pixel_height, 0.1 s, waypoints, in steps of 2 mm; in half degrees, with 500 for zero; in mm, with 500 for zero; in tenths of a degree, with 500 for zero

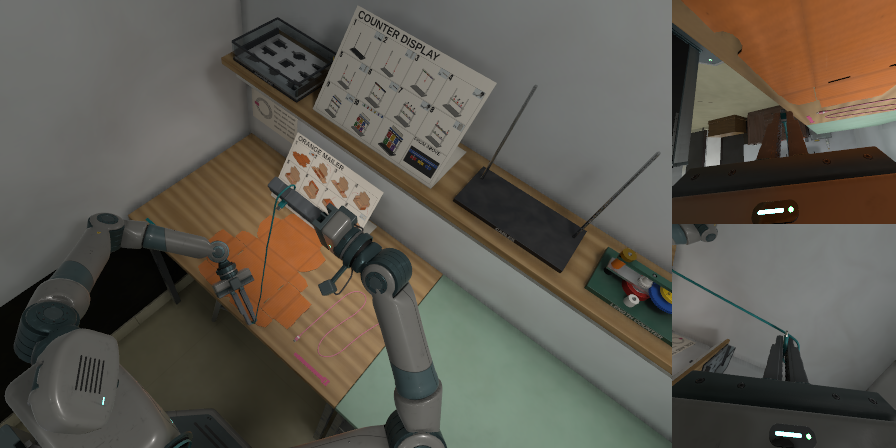R -38 652 527, -77 -3 64, -20 -94 -28, 5. L -130 1448 587, 47 57 -67, 82 0 57, 11. Base. Camera 2308, 9 82 57, 99 -11 0

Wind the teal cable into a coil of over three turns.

R276189824455495550510 L250319436500499501489 B500500500
